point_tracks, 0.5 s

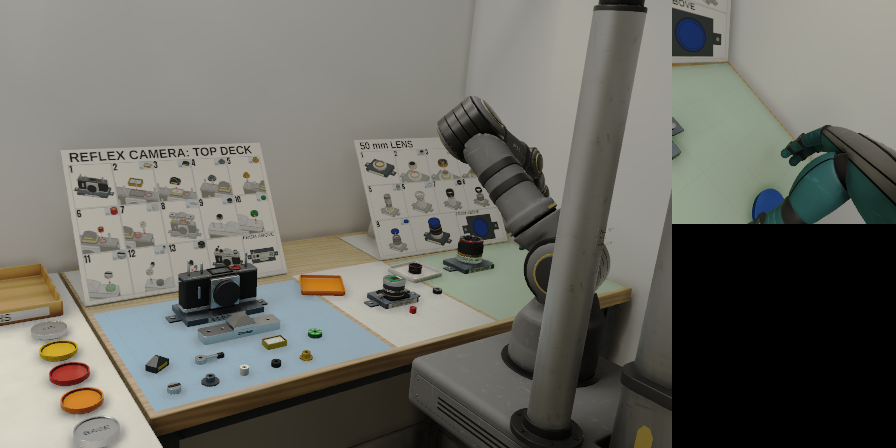R 442 42 1418, -8 96 28, 79 -11 60, 72, tips 13 -3 105, 18 81 105, 3 82 105. Base. Camera 499, 6 -96 -28
0: (542.4, 189.4, 1.384)
1: (520.6, 244.4, 1.391)
2: (545.5, 239.0, 1.446)
3: (0.013, -0.003, 0.105)
4: (0.018, 0.081, 0.105)
5: (0.003, 0.082, 0.105)
base: (0.000, 0.000, 0.000)

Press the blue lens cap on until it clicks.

0: (562.8, 220.4, 1.375)
1: (547.3, 277.7, 1.372)
2: (560.3, 267.4, 1.444)
